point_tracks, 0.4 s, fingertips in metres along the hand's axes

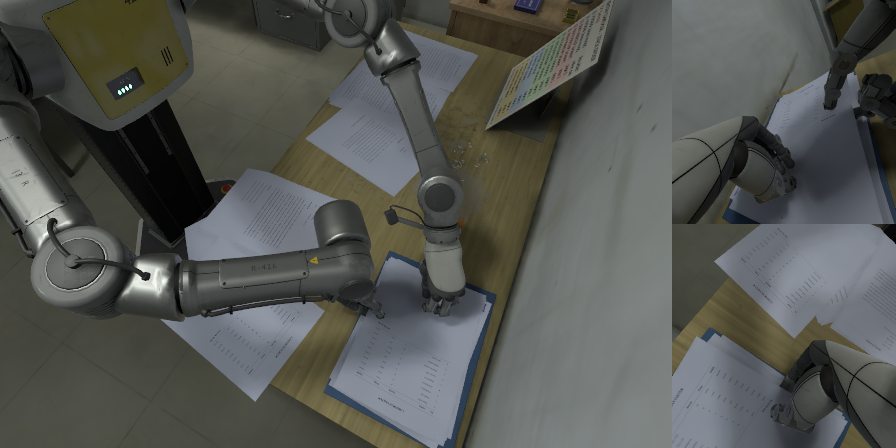R 68 169 736, 65 66 38, -59 11 80, 9, tips 16 32 134, 17 69 135, 7 47 80, -11 43 71. L 188 151 775, 1 57 82, -18 -81 56, 8, tips 17 -38 134, 26 -63 135, 7 -63 135, -11 -44 71. Base. Camera 761, 0 -53 -85
0: (329.6, 273.1, 0.690)
1: (375.5, 311.8, 0.724)
2: (365.3, 310.7, 0.748)
3 thumb: (0.016, 0.032, 0.134)
4 index: (0.017, 0.069, 0.135)
5 middle: (0.007, 0.047, 0.080)
6 ring: (-0.011, 0.043, 0.071)
10: (440.8, 269.8, 0.677)
11: (425.9, 291.4, 0.783)
12: (430.3, 304.2, 0.767)
13 thumb: (0.017, -0.038, 0.134)
14 index: (0.026, -0.063, 0.135)
15 middle: (0.007, -0.063, 0.135)
16 ring: (-0.011, -0.044, 0.071)
base: (0.000, 0.000, 0.000)

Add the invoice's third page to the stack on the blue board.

0: (317.2, 262.2, 0.678)
1: (358.6, 302.0, 0.727)
2: (346.0, 299.5, 0.752)
3 thumb: (0.015, 0.029, 0.134)
4 index: (0.016, 0.072, 0.135)
10: (440.5, 270.0, 0.679)
11: (425.5, 291.1, 0.786)
12: (430.2, 304.8, 0.769)
13 thumb: (0.017, -0.037, 0.134)
15 middle: (0.007, -0.062, 0.135)
